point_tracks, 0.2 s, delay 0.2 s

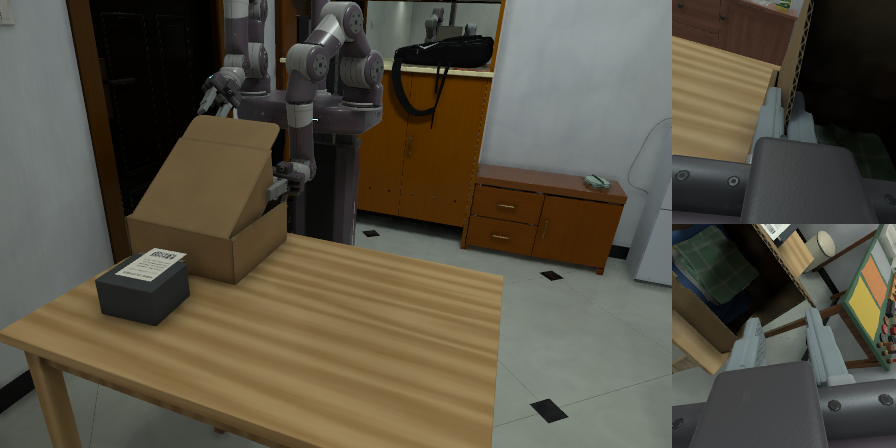R -324 -279 1163, -18 78 -60, -57 -57 -58, 37. L -160 -72 1047, -30 37 -88, -95 -23 23, 7. Base. Camera 510, 4 -91 -41
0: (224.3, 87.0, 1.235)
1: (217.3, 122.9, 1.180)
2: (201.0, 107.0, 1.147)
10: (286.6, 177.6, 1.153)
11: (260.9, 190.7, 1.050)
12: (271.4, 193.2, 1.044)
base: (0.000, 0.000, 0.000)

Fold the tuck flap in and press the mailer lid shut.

0: (229.0, 74.3, 1.198)
1: (219.7, 113.5, 1.155)
2: (206.4, 96.2, 1.114)
10: (286.6, 177.3, 1.153)
11: (261.2, 190.9, 1.051)
12: (271.1, 193.3, 1.045)
